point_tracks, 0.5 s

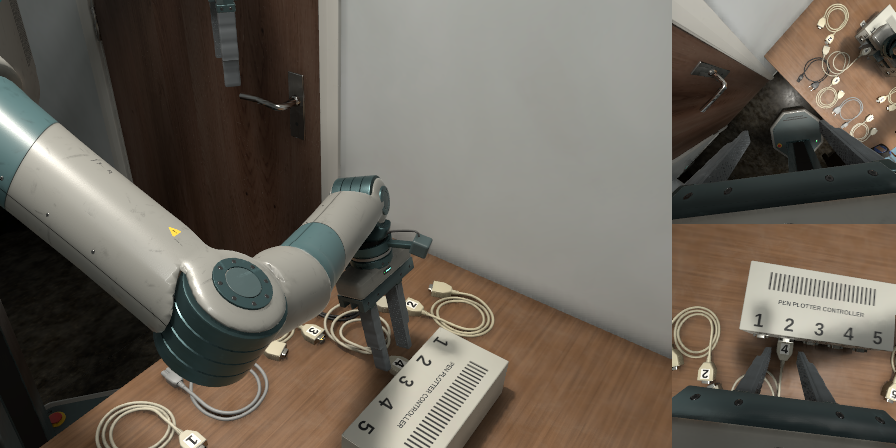R 89 198 953, 22 89 40, -62 45 -65, 48. L -184 -270 1025, 0 82 57, 26 55 -79, 128. Camera 763, 0 -82 -57
0: (377.1, 284.8, 0.905)
1: (403.6, 337.4, 0.975)
2: (379.4, 362.6, 0.931)
10: (218.4, -11.5, 0.956)
11: (231.6, 78.6, 0.966)
12: (220.9, 48.5, 1.083)

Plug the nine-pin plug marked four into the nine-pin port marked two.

0: (359.0, 226.6, 0.872)
1: (387.6, 285.4, 0.942)
2: (361.9, 309.0, 0.898)
10: (218.2, -11.6, 0.956)
11: (231.5, 78.5, 0.966)
12: (220.8, 48.5, 1.083)
